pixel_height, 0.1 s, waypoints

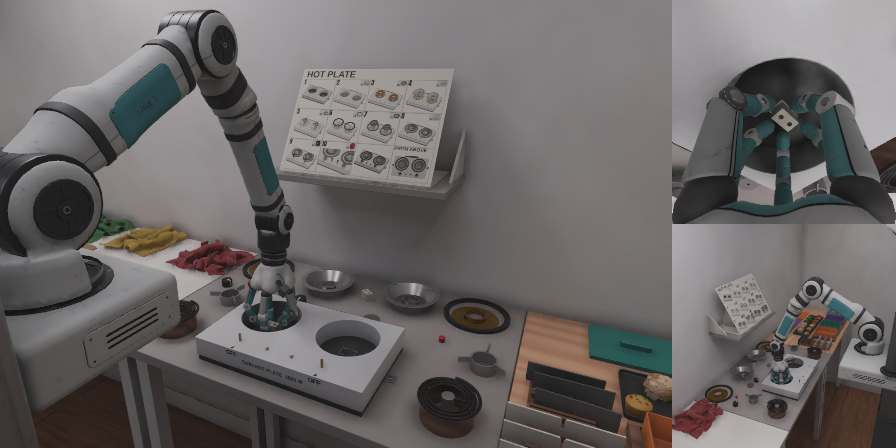R -153 571 927, -5 99 -10, -84 1 55, 41, tips 0 -30 145, 26 -8 146, 17 25 145, -16 19 145, -21 -5 145. Base. Camera 609, 0 33 94, 100 1 0

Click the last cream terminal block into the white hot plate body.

R271306077500500500515t500494501i508497501m504505501r494509501l486494501 B501500500
